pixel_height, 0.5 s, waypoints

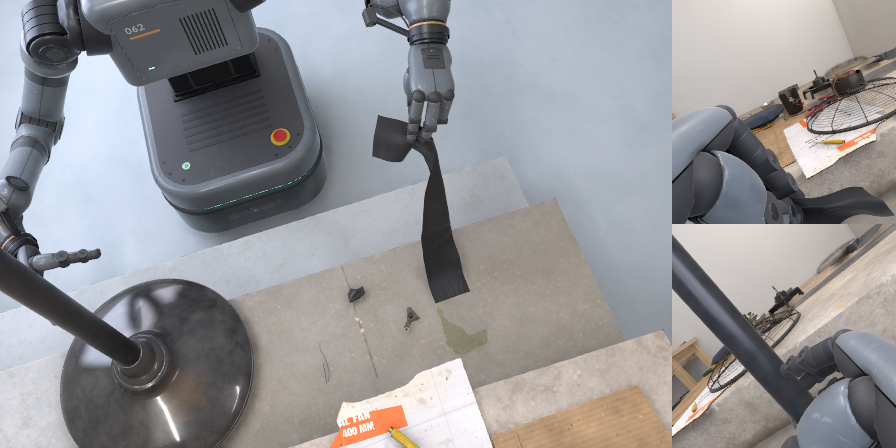R -569 1080 419, 98 18 -8, -7 -9 -99, 96, tips 17 -13 122, 29 106 124, 6 107 125, -18 107 121. L 13 951 602, -17 84 -51, -20 48 86, 0, tips 16 -39 124, 24 -50 125, 6 -47 124, -14 -43 56. Camera 1302, -11 90 42, 99 12 0

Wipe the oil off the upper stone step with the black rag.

R084284221500500500500 L416130358499500500500t505468485i499519492m500513492r500500500
